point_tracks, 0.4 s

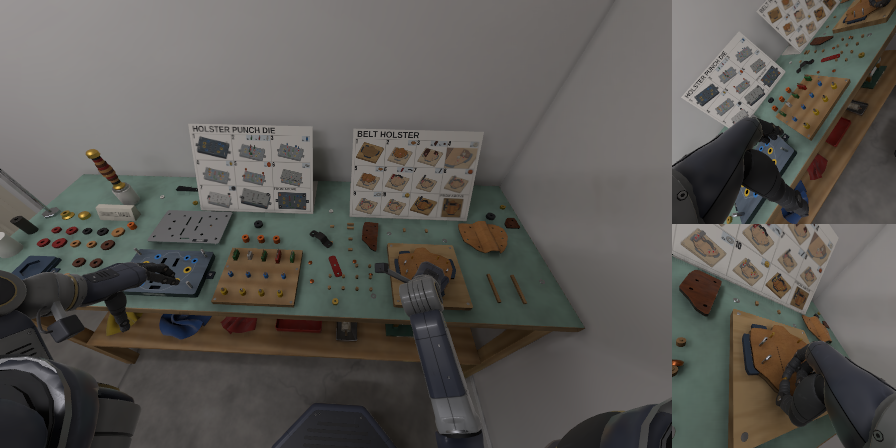R 234 176 710, 7 57 82, 59 -68 43, 0, tips 18 43 105, 18 57 108, 6 45 63, -10 43 56, -22 42 51. L -401 168 540, 0 67 75, -46 66 -59, 96, tips 15 12 123, 21 -106 124, 4 -106 125, -13 -107 122, -28 -104 102. Base. Head 3 48. Camera 667, 0 -67 -74
0: (427.3, 266.9, 0.612)
1: (415.8, 287.9, 0.705)
2: (419.0, 282.3, 0.714)
3: (0.018, 0.043, 0.105)
4: (0.018, 0.057, 0.108)
5: (0.006, 0.045, 0.063)
6: (-0.010, 0.043, 0.056)
7: (-0.022, 0.042, 0.051)
10: (112.5, 271.8, 0.451)
11: (123.7, 325.1, 0.506)
12: (172.0, 279.3, 0.575)
13: (0.015, 0.012, 0.123)
14: (0.021, -0.106, 0.124)
15: (0.004, -0.106, 0.125)
16: (-0.013, -0.107, 0.122)
17: (-0.028, -0.104, 0.102)
base: (0.000, 0.000, 0.000)
head: (0.052, 0.838)

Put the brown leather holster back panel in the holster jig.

0: (427.3, 267.6, 0.613)
1: (415.8, 288.4, 0.707)
2: (419.0, 282.7, 0.716)
3: (0.020, 0.058, 0.095)
4: (0.022, 0.041, 0.097)
6: (-0.010, 0.042, 0.056)
7: (-0.021, 0.041, 0.052)
10: (112.6, 271.8, 0.451)
11: (123.8, 325.1, 0.506)
12: (172.0, 279.4, 0.575)
head: (0.054, 0.838)
